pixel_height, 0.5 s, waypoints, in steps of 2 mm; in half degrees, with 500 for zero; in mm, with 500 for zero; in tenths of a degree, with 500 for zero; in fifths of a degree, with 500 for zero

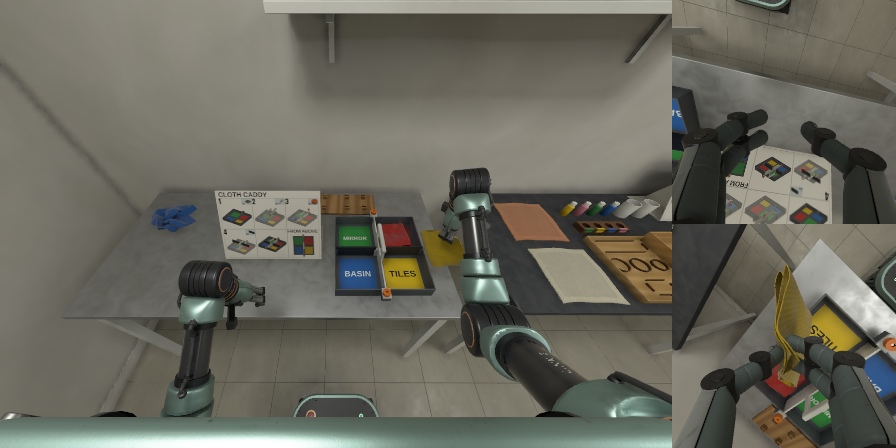R 367 558 452, 23 97 12, -69 25 -68, 1, tips 0 -9 144, 12 9 146, -12 9 146. L -248 621 260, 0 98 22, -99 3 -17, 32, tips 0 26 146, 12 -24 146, -12 -24 147. Base. Head 0 49. Camera 1641, 0 75 67, 100 0 0

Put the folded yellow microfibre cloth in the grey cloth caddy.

R448232538499501500499t500506497i500495498m500493497 L249297508499499500501t500501500i500500500m500500500 B581500500 E497502
